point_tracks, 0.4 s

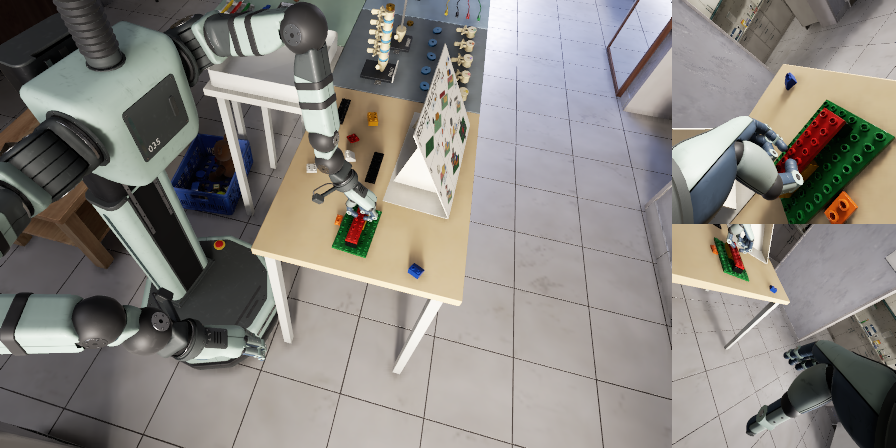R -192 237 751, -3 58 82, 98 -13 13, 81, tips 13 -10 103, 18 89 104, 3 90 105, -11 90 102. L 67 -17 1073, -2 56 83, -94 -30 18, 6, tips 14 -25 91, 15 -52 92, 5 -36 62, -8 -34 55. Base. Camera 908, 3 -57 -82
0: (220.1, 325.4, 0.653)
1: (205.8, 353.2, 0.745)
2: (260.0, 344.3, 0.758)
3: (0.013, -0.010, 0.103)
4: (0.018, 0.089, 0.104)
5: (0.003, 0.090, 0.105)
6: (-0.011, 0.090, 0.102)
10: (363.4, 188.6, 0.974)
11: (355.2, 215.3, 1.075)
12: (364.4, 218.2, 1.071)
13: (0.014, -0.025, 0.091)
14: (0.015, -0.052, 0.092)
15: (0.005, -0.036, 0.062)
16: (-0.008, -0.034, 0.055)
base: (0.000, 0.000, 0.000)

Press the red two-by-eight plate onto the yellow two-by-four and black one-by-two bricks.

0: (220.0, 325.1, 0.653)
1: (205.7, 352.9, 0.745)
2: (259.9, 344.1, 0.758)
10: (362.8, 192.1, 0.986)
11: (355.9, 218.7, 1.087)
12: (363.0, 220.9, 1.083)
13: (0.015, -0.030, 0.089)
14: (0.016, -0.046, 0.089)
15: (0.005, -0.037, 0.060)
16: (-0.008, -0.034, 0.053)
